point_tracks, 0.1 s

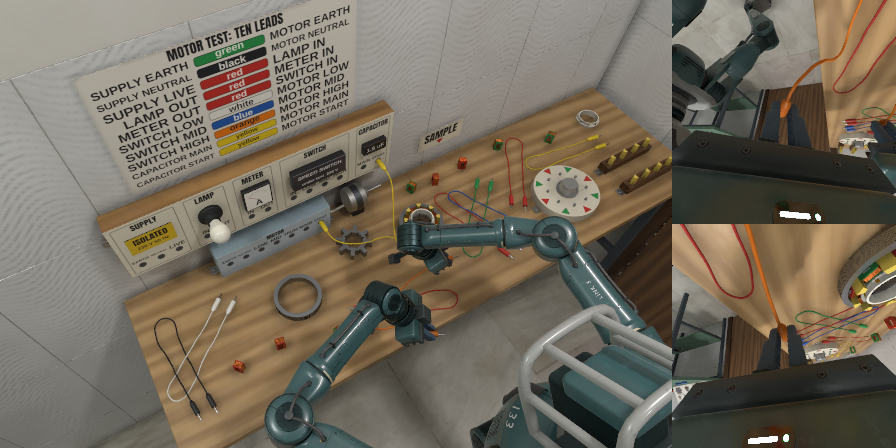R 283 90 1367, 54 28 79, -37 -77 52, 11. L 214 249 1215, 58 47 67, 4 -83 55, 12. Base. Camera 1288, -1 -56 -83
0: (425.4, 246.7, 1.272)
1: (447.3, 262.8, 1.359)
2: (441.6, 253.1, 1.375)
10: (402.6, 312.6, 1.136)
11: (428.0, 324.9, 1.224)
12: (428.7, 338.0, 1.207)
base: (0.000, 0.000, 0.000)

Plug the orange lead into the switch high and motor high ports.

0: (419.7, 249.8, 1.229)
1: (439.7, 259.9, 1.326)
2: (434.5, 254.1, 1.336)
10: (389.5, 319.0, 1.108)
11: (414.3, 327.1, 1.202)
12: (416.7, 335.3, 1.191)
